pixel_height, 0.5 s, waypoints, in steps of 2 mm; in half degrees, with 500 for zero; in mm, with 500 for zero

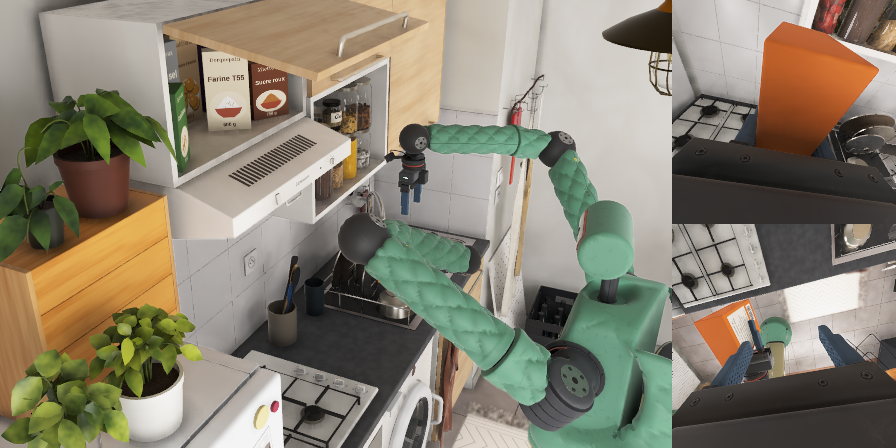R 224 852 1932, 0 100 0, 44 0 90, 92. L 182 993 1825, -87 25 42, 43 1 90, 50. Camera 1524, 0 43 90, 100 0 0

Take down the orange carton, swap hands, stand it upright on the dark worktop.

R411204337499499500500 L397262264500500500497
